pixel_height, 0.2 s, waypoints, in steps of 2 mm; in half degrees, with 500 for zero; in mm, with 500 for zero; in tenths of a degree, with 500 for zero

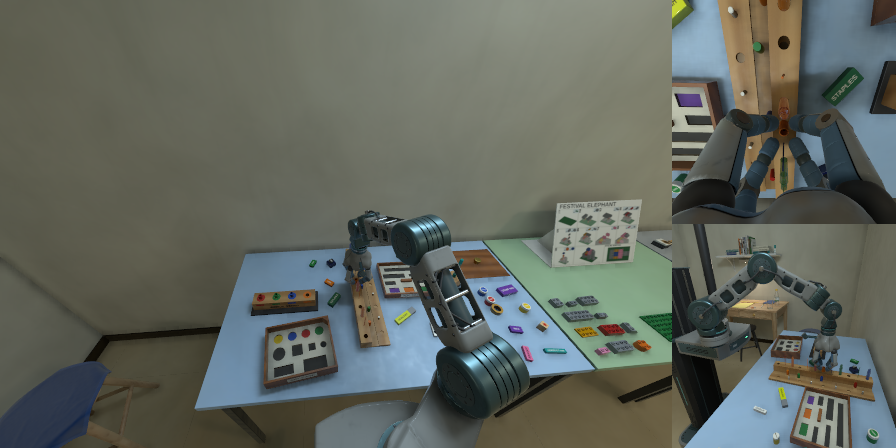R 84 735 592, 0 100 -1, -76 0 65, 26, tips 0 -23 158, 23 0 158, 0 23 158, -22 0 157. Base. Camera 1570, 0 61 79, 100 0 0

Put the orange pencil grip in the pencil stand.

R355278413500500500501t500499500i501500500m500500500r499500500 B500500500
